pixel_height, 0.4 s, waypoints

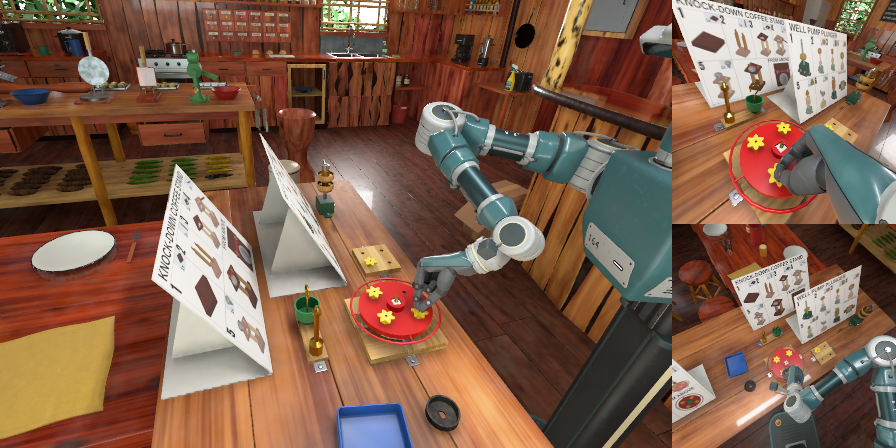R 194 505 523, -30 91 -29, -73 -2 69, 0, tips 16 43 124, 16 52 126, 6 44 69, -9 40 61, -21 39 55. Base. Camera 593, 2 52 85, 100 -4 0

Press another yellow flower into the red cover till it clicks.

R419307077501500499500t500511496i502488495m500500496r499501496l500501497 B500500500
